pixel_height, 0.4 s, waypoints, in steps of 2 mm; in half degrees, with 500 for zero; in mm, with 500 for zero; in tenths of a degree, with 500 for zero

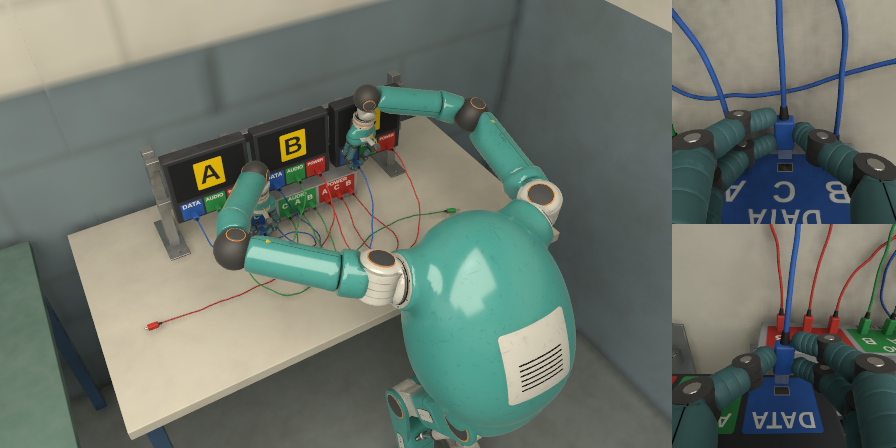R 45 1097 1368, -10 99 8, -82 -4 -57, 10, tips 0 -14 145, 12 14 146, -12 12 147. L -233 1221 1218, -3 99 12, -91 2 -41, 10, tips 0 14 146, 12 -14 146, -12 -12 147. Base. Camera 2087, -1 70 71, 100 2 0

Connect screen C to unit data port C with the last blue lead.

R353159495500500500490t500514494i500489496m500486495 L260225433500500500490t500486494i500512495m500513495
